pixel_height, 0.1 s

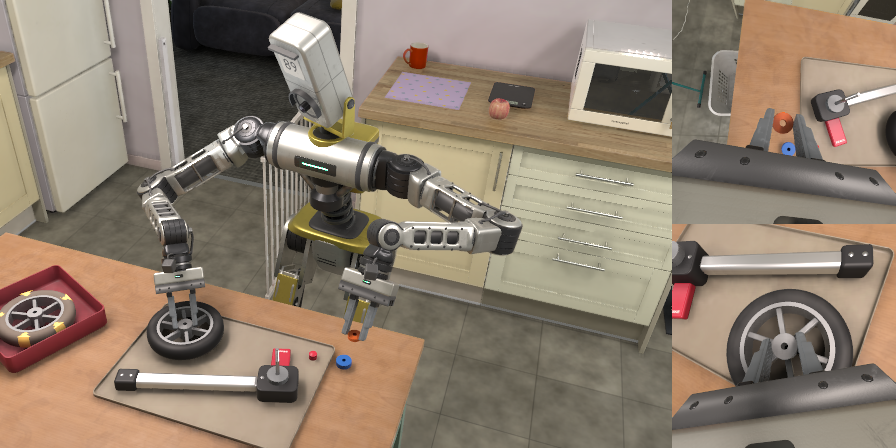R -312 1065 1138, 16 79 -59, -96 0 -27, 33. L 73 950 999, -27 81 -53, -89 0 45, 28. Base. Camera 1118, 2 56 83, 100 -4 0

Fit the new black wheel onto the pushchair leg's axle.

R187312087500500500467 L354330168500500500490 B500500500
